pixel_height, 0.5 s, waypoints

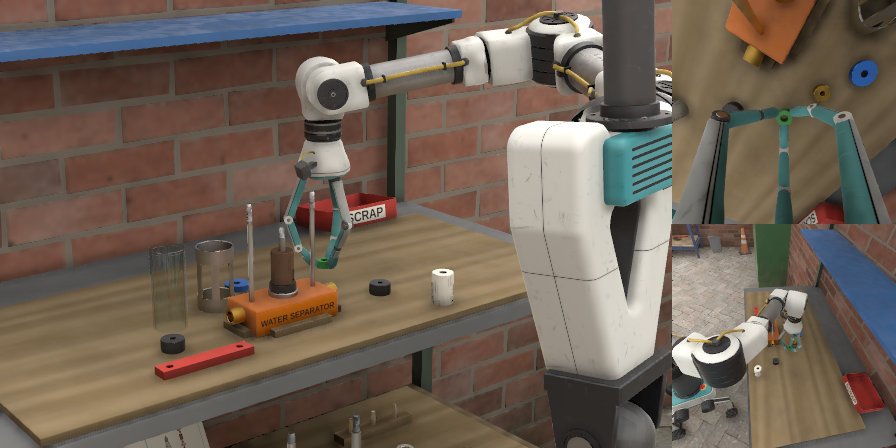R -21 579 1739, 1 100 0, -61 1 79, 20, tips 0 -15 198, 14 8 199, -15 8 199. Base. Camera 637, 0 29 96, 100 1 0

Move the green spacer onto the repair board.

R324279023500500501485t500511496i483492493m518492493 B500500500
